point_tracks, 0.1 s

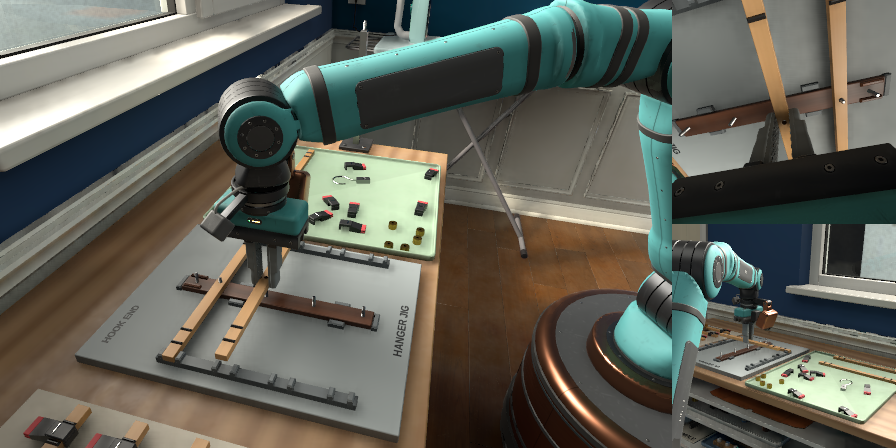R -99 73 619, -4 84 55, -97 -16 17, 14. Base. Camera 467, 4 -84 -55
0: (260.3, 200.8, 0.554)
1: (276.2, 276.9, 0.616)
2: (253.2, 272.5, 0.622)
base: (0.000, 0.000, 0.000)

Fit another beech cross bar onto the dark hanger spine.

0: (259.6, 202.9, 0.554)
1: (270.7, 277.8, 0.618)
2: (257.2, 275.1, 0.622)
